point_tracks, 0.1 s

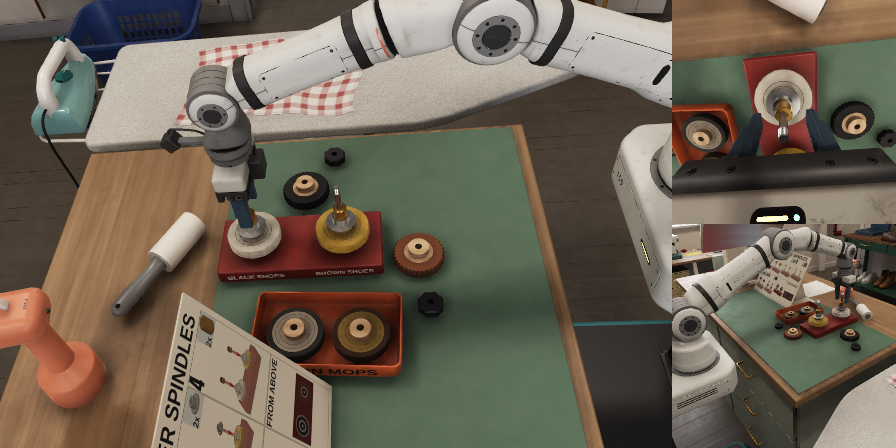R -143 -28 1055, 10 64 76, 2 -77 64, 52. Base. Camera 903, -10 -64 -76
0: (230.3, 152.1, 0.963)
1: (244.2, 222.6, 1.032)
2: (249.0, 189.2, 1.078)
base: (0.000, 0.000, 0.000)

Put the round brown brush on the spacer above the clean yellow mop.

0: (248.2, 144.6, 0.951)
1: (261.0, 216.5, 1.020)
2: (265.2, 183.0, 1.066)
